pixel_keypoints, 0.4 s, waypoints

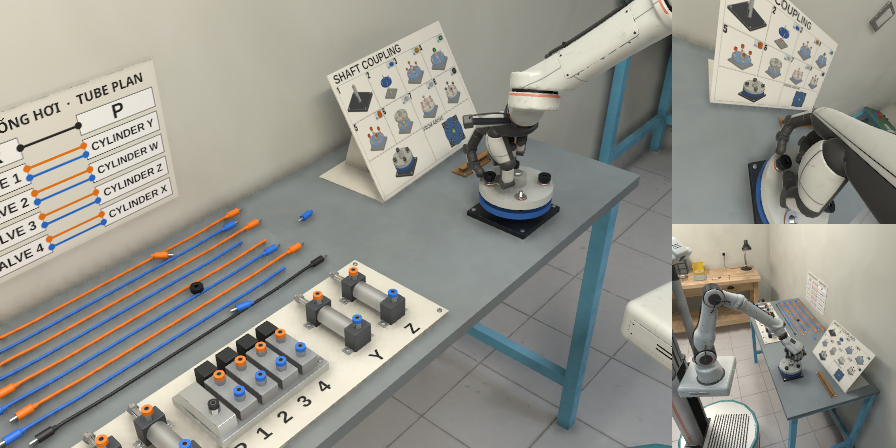R 323 -90 1540, 5 83 56, -11 -55 83, 7, tips 9 45 155, 40 84 155, 9 64 98, -14 59 88, -31 58 79. Base. Camera 880, -4 -83 -56

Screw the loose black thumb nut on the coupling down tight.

R657357500653438502651431498t507509499i495490497m500500499r500500500l501500499 B500500500
